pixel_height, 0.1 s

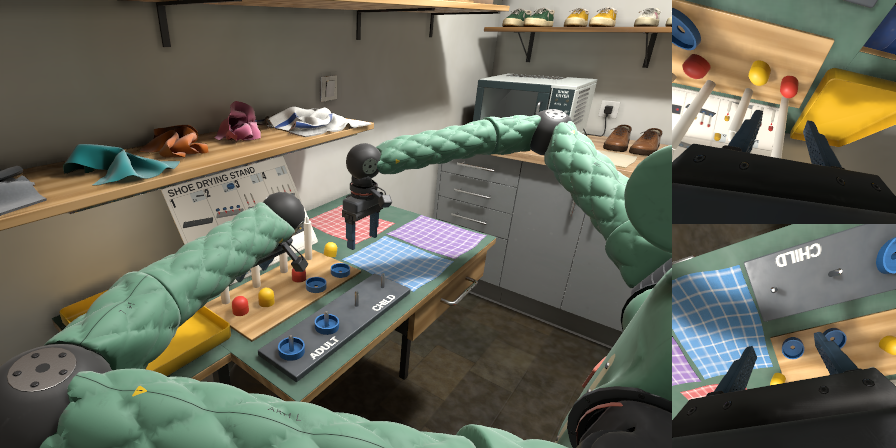R 69 506 1010, 1 100 0, -67 1 -74, 81. L -192 501 841, -42 82 38, -68 0 -74, 58. Base. Camera 645, 0 42 91, 100 0 0

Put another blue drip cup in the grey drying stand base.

R349245124500500500500 L242265150506500507497 B500500500
